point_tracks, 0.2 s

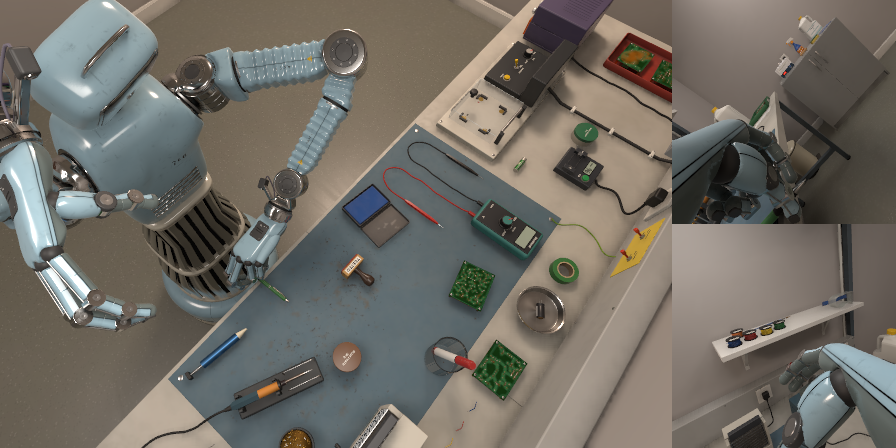R -219 34 468, 74 17 65, 12 92 -37, 108, tips 16 23 126, 25 155 127, 7 155 127, -11 156 122, -28 156 103. L -204 116 996, 6 63 78, 64 -62 45, 25, tips 17 -69 126, 25 -110 127, 7 -110 127, -9 -63 71, -20 -61 62. Camera 968, 0 -42 -91
0: (8.8, 238.0, 0.390)
1: (144.5, 202.1, 0.492)
2: (138.2, 309.6, 0.445)
3: (0.016, 0.023, 0.126)
4: (0.025, 0.155, 0.127)
5: (0.007, 0.155, 0.127)
6: (-0.011, 0.156, 0.122)
7: (-0.028, 0.156, 0.103)
10: (238.7, 241.9, 0.903)
11: (257.2, 265.1, 1.006)
12: (243.6, 277.5, 0.986)
13: (0.017, -0.069, 0.126)
14: (0.025, -0.110, 0.127)
15: (0.007, -0.110, 0.127)
16: (-0.009, -0.063, 0.071)
17: (-0.020, -0.061, 0.062)

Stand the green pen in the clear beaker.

0: (8.7, 237.9, 0.390)
1: (144.5, 202.2, 0.492)
2: (138.0, 309.7, 0.445)
10: (238.9, 241.7, 0.903)
11: (257.3, 265.0, 1.007)
12: (243.6, 277.5, 0.986)
13: (0.017, -0.068, 0.126)
16: (-0.010, -0.063, 0.071)
